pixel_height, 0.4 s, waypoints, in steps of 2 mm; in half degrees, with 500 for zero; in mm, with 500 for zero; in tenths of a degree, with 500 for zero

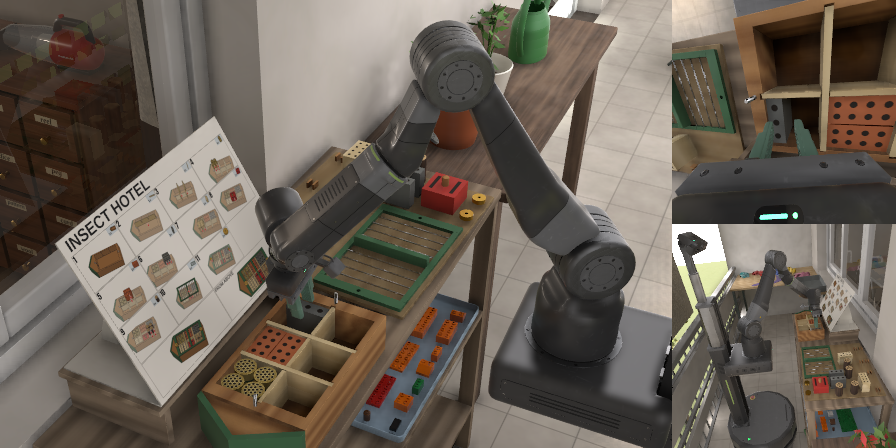R -62 1062 1260, 11 97 21, -44 24 -86, 29. Base. Camera 1995, 0 58 82, 100 0 0

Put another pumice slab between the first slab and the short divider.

R301292479499520506471 B500500500
